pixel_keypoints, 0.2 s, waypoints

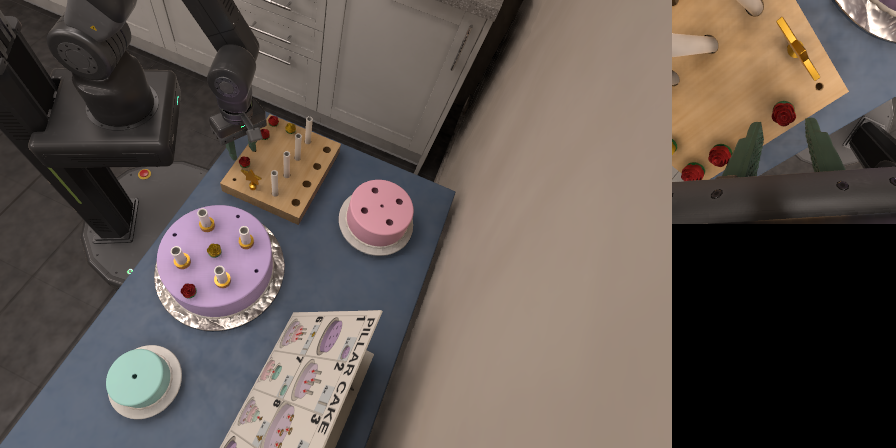R -220 -175 951, -11 47 88, -81 47 -36, 40. Base. Camera 869, 11 -47 -88

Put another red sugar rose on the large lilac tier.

R401336504418382503395398504 B500501500
